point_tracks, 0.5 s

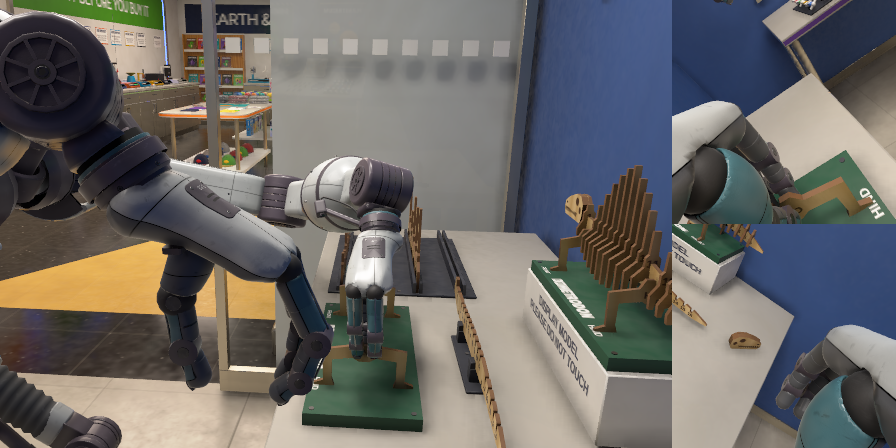R -77 118 455, -1 96 27, 100 3 -6, 50, tips 22 23 153, 30 93 155, 6 94 154. L 42 179 834, -1 98 20, 7 -20 98, 1, tips 22 -46 153, 30 -67 154, 6 -68 154. Base. Camera 489, 1 -96 -28
0: (235.5, 226.2, 0.423)
1: (198.2, 365.6, 0.457)
2: (283.1, 369.7, 0.452)
3: (0.022, 0.023, 0.153)
4: (0.030, 0.093, 0.155)
5: (0.006, 0.094, 0.154)
10: (364.4, 265.4, 0.810)
11: (363.0, 339.9, 0.845)
12: (362.7, 345.6, 0.824)
13: (0.022, -0.046, 0.153)
14: (0.030, -0.067, 0.154)
15: (0.006, -0.068, 0.154)
base: (0.000, 0.000, 0.000)

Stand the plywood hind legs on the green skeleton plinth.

0: (235.8, 226.4, 0.422)
1: (198.4, 365.7, 0.457)
2: (283.4, 369.8, 0.452)
4: (0.030, 0.094, 0.155)
10: (364.4, 266.6, 0.811)
11: (363.0, 340.1, 0.848)
12: (362.6, 347.7, 0.821)
13: (0.022, -0.042, 0.153)
14: (0.031, -0.072, 0.154)
15: (0.006, -0.072, 0.154)
